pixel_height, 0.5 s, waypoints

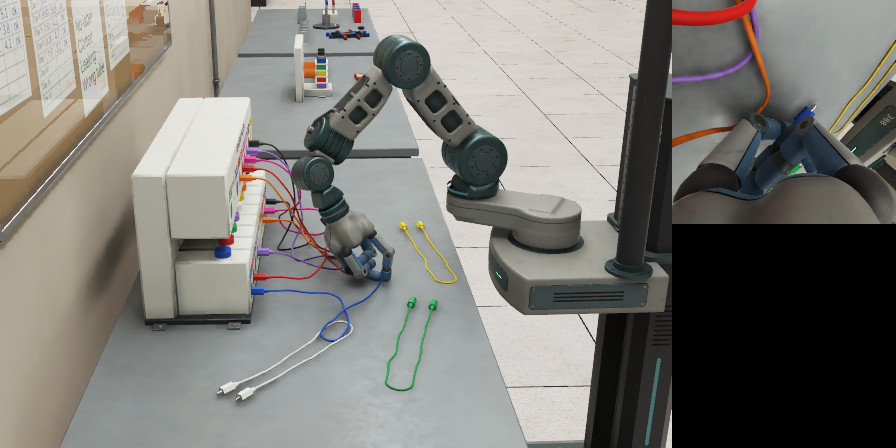R 77 784 1672, 49 87 -3, 82 -47 -33, 0, tips 0 6 149, -23 0 94, 0 22 156, 16 0 122. Base. Camera 789, 0 37 93, 100 1 0

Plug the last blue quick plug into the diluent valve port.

R373267028505507510500t500499497i499500504m500484491r507500486 B500500500
